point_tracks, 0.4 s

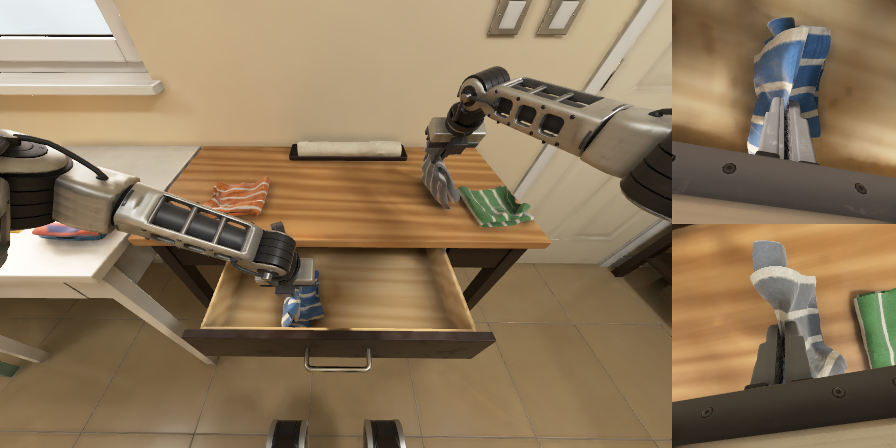R 265 -173 621, 0 32 95, 100 0 0, 4. L -99 143 563, 0 46 89, 100 -1 0, 3. Base. Head 0 46. Camera 1259, 0 -70 -72
0: (458.4, 124.4, 0.508)
1: (431.4, 157.0, 0.621)
2: (440.7, 157.0, 0.621)
10: (283.6, 268.4, 0.456)
11: (298.3, 283.0, 0.563)
12: (288.7, 283.1, 0.563)
base: (0.000, 0.000, 0.000)
head: (0.000, 0.799)

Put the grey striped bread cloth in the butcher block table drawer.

0: (467.8, 111.2, 0.472)
1: (438.1, 148.5, 0.585)
2: (446.2, 148.4, 0.585)
10: (268.6, 275.3, 0.476)
11: (285.0, 288.1, 0.583)
12: (276.9, 288.1, 0.583)
